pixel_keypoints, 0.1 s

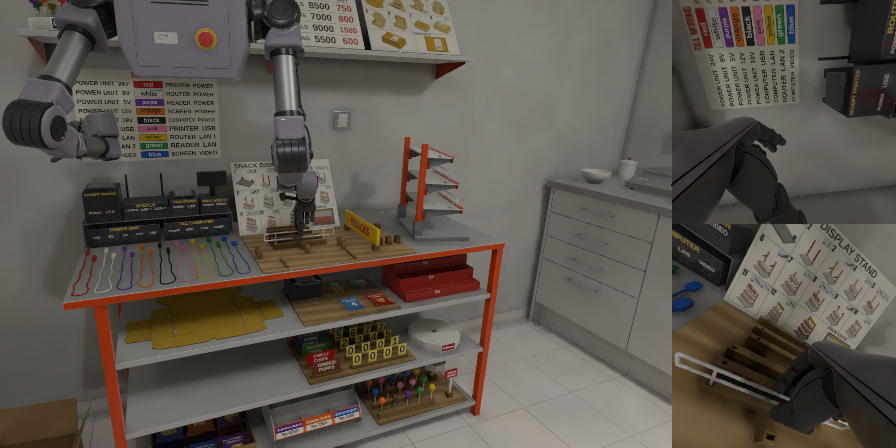R -129 30 1575, -1 97 23, -17 -23 96, 14, tips 15 33 125, 22 61 126, 5 62 125, -11 40 66, -27 37 60. L -830 -217 1329, -87 49 8, 19 49 -85, 96, tips 15 12 123, 26 -105 124, 5 -106 125, -16 -106 122, -40 -102 103. Base. Camera 555, 2 -96 -29

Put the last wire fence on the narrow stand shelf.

R463462500464512503463509497t500506500i499495500m500496500r500500501l500500500 L259362500 B500500500
